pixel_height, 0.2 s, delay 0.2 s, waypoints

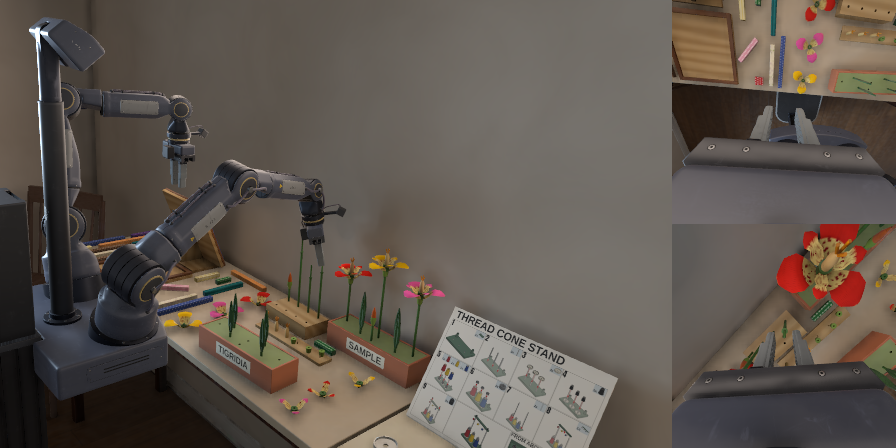R 9 684 1780, 24 97 1, 6 0 -100, 24. L -439 490 1840, -1 100 0, 69 0 -72, 32. Base. Camera 925, 2 30 95, 100 -8 0

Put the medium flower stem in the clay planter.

R321264225500501500500 L177181435500500499500 B500501500
